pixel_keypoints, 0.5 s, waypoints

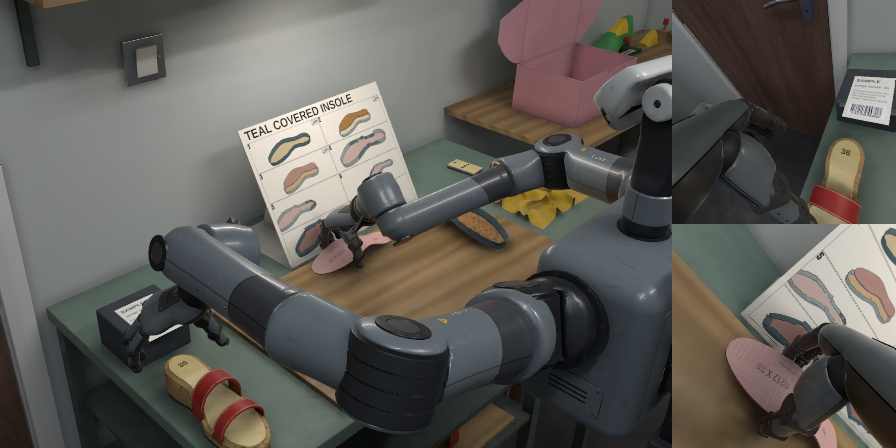R 17 60 1610, 11 75 65, -72 -39 57, 68, tips 17 7 125, 28 91 126, 6 93 125, -17 97 121. L -226 173 1133, 9 71 70, 99 -10 -3, 96, tips 17 13 122, 29 -106 123, 6 -107 125, -18 -107 121. Base. Camera 887, 1 -87 -50

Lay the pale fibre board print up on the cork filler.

R501475500524556499491527501t500495498i500500498m500494500r501492500 L325595500 B500500500
